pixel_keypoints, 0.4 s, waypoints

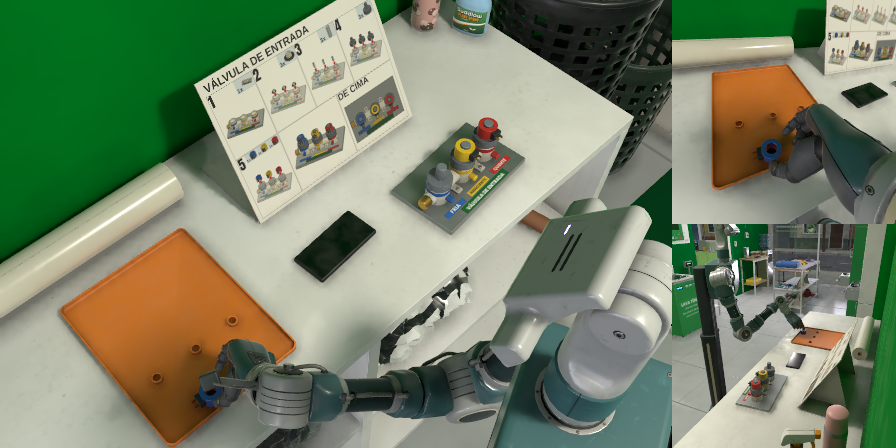R -187 255 1255, -50 54 68, -6 -80 59, 29, tips 15 16 124, 15 77 125, 6 43 75, -10 40 66, -21 39 59. Base. Camera 2127, 1 -58 -81

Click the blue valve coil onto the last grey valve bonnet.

R407698515376763515376725512t500500500i501500500m500500500r500500500l500500500 B500500500
